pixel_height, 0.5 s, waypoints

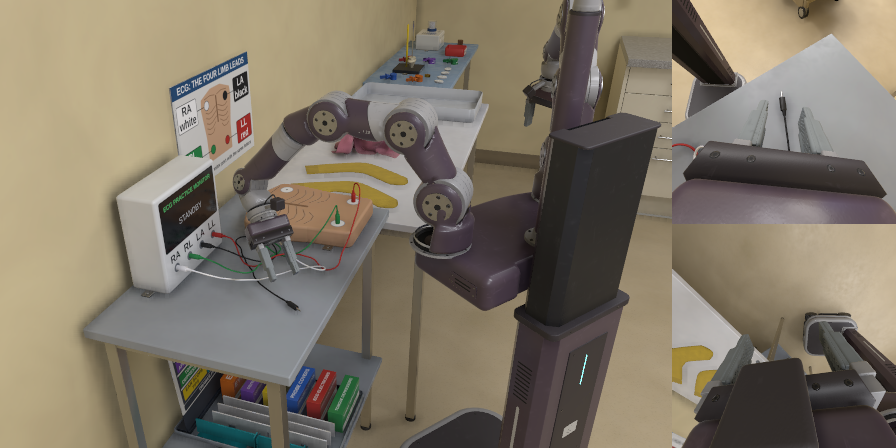R 597 594 1703, 2 99 13, 67 8 -74, 94. L -125 732 1149, 35 72 -60, -89 6 -45, 44. Base. Camera 805, -1 47 88, 100 1 0

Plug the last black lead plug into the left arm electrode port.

R543126211 L284277062496490505500
